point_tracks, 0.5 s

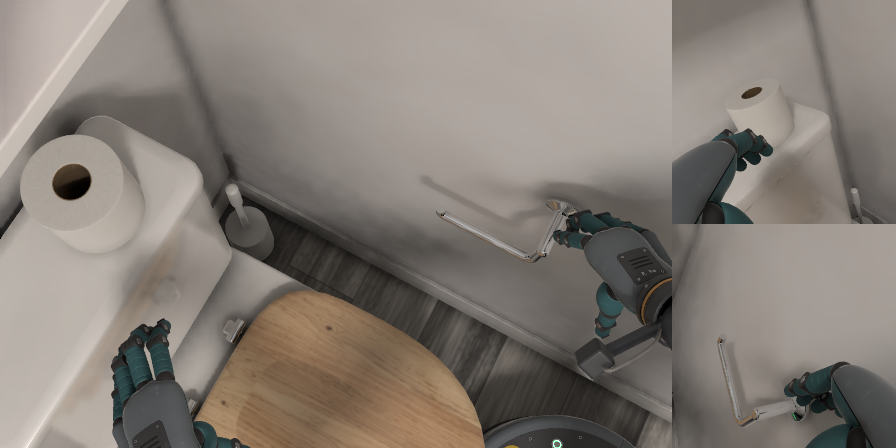R 285 65 832, 0 28 96, -28 -92 27, 96, tips 15 -12 123, 21 106 124, 4 106 125, -13 107 122, -28 104 102. L -133 167 728, 17 -5 98, 58 81 -6, 96, tips 15 28 113, 21 -122 113, 4 -124 113, -13 -125 110, -29 -118 92. Camera 1655, 1 -28 -96
0: (623.4, 254.4, 0.717)
1: (602.3, 328.1, 0.816)
2: (564.5, 233.0, 0.848)
3: (0.015, -0.012, 0.123)
4: (0.021, 0.106, 0.124)
5: (0.004, 0.106, 0.125)
6: (-0.013, 0.107, 0.122)
7: (-0.028, 0.104, 0.102)
10: (153.3, 427.6, 0.610)
11: (236.0, 436.9, 0.725)
12: (170.5, 341.5, 0.732)
13: (0.015, 0.028, 0.113)
14: (0.021, -0.122, 0.113)
15: (0.004, -0.124, 0.113)
16: (-0.013, -0.125, 0.110)
17: (-0.029, -0.118, 0.092)

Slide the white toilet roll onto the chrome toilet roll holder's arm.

0: (623.6, 254.5, 0.717)
1: (602.3, 328.0, 0.816)
2: (564.6, 233.0, 0.848)
10: (100.8, 427.4, 0.626)
11: (205.4, 393.9, 0.740)
12: (115.7, 323.3, 0.735)
13: (0.015, 0.031, 0.112)
14: (0.021, -0.124, 0.112)
16: (-0.013, -0.126, 0.110)
17: (-0.029, -0.120, 0.089)
